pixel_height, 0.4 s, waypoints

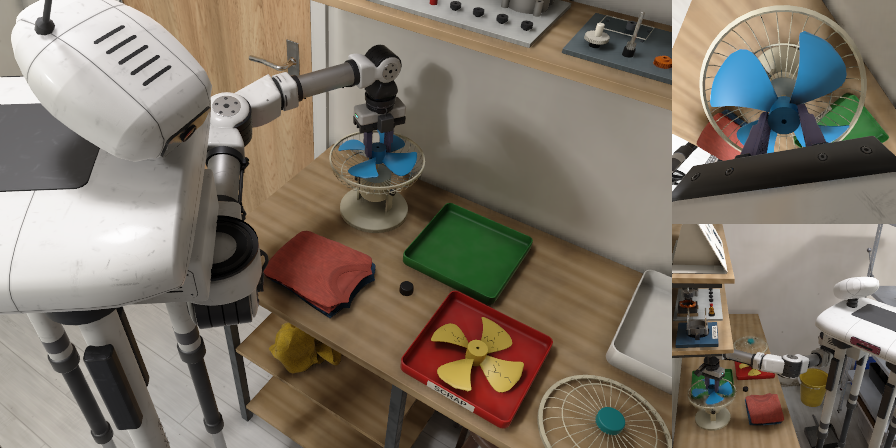R 103 864 1178, 1 100 0, 94 -1 35, 38. Base. Camera 1059, 0 69 73, 100 0 0

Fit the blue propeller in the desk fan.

R377152185500500500490
